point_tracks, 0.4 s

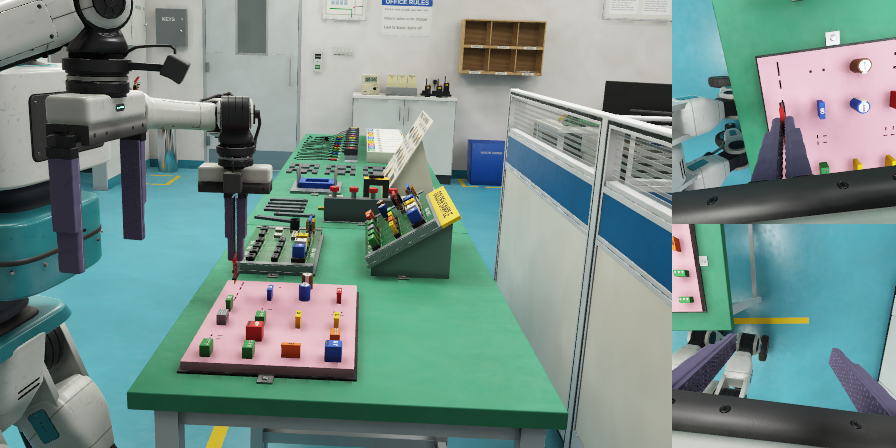R -256 22 802, -3 97 24, -19 23 -95, 128. L -186 54 1345, -3 97 23, 100 3 -1, 5. Base. Camera 1280, 3 -97 -24
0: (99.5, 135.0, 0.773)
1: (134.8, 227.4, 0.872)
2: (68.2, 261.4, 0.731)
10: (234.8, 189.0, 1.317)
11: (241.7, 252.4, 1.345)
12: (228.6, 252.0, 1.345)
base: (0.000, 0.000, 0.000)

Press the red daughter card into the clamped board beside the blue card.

0: (99.5, 134.9, 0.773)
1: (134.8, 227.4, 0.872)
2: (68.3, 261.3, 0.731)
10: (246.9, 165.0, 1.373)
11: (251.6, 225.7, 1.406)
12: (241.7, 226.5, 1.397)
